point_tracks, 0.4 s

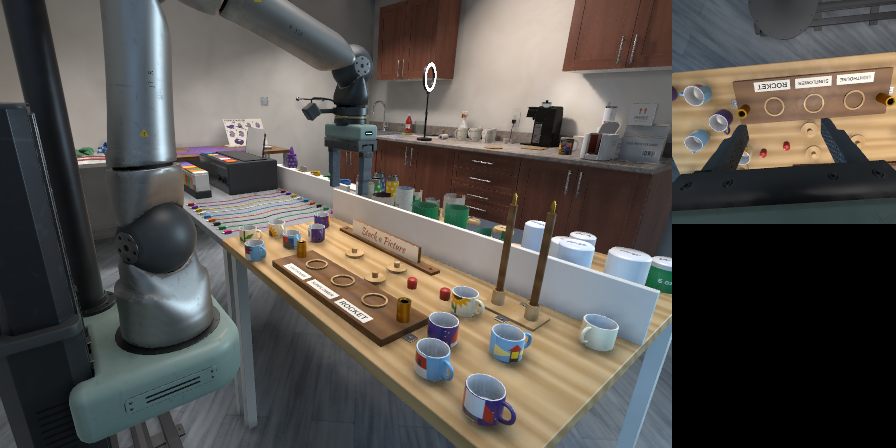R 26 -81 767, -2 95 30, -59 -26 77, 84. Base. Camera 455, 1 -95 -31
0: (349.2, 123.2, 0.730)
1: (363.9, 188.4, 0.727)
2: (332.7, 179.5, 0.807)
base: (0.000, 0.000, 0.000)

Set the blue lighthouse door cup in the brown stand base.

0: (340.7, 124.0, 0.828)
1: (353.7, 181.4, 0.826)
2: (326.7, 173.8, 0.906)
